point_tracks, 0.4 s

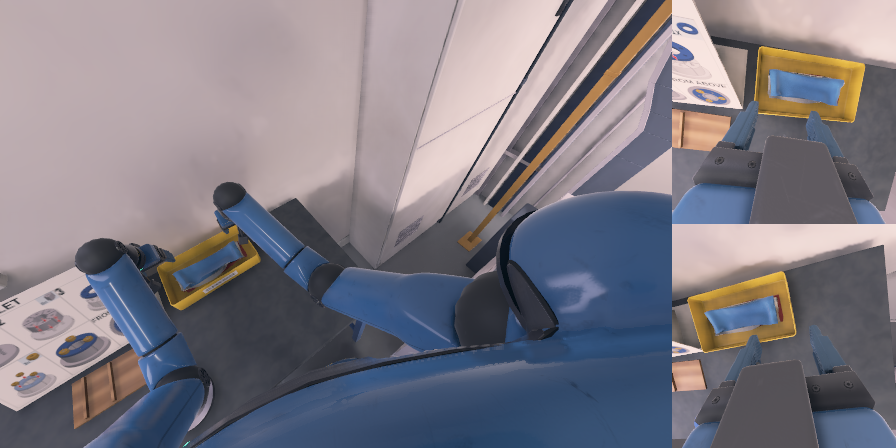R -322 -2 793, -29 28 91, 80 -45 39, 70. L -524 119 706, -21 24 95, 82 -49 30, 70. Base. Camera 896, 0 -58 -81
0: (233.3, 210.4, 0.683)
1: (223.1, 228.8, 0.775)
2: (249.7, 216.5, 0.810)
10: (131.0, 260.1, 0.592)
11: (171.1, 255.6, 0.719)
12: (138.7, 272.3, 0.692)
base: (0.000, 0.000, 0.000)

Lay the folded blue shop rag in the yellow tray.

0: (255.1, 218.4, 0.672)
1: (242.3, 233.7, 0.767)
2: (268.6, 221.6, 0.800)
10: (142.5, 273.3, 0.575)
11: (181.5, 265.4, 0.703)
12: (148.4, 281.8, 0.676)
